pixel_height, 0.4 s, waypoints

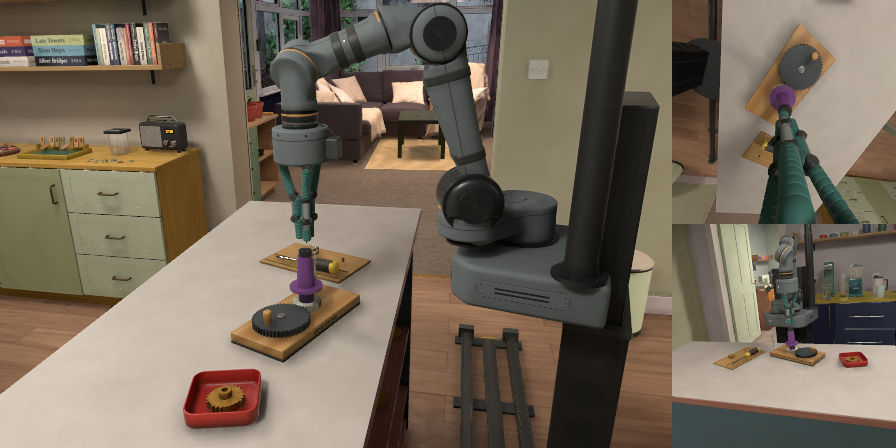R -64 344 944, 1 100 0, -70 1 -71, 7. Base. Camera 520, -1 33 94, 100 2 0

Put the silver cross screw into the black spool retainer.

R305233174499499500494 B500500500
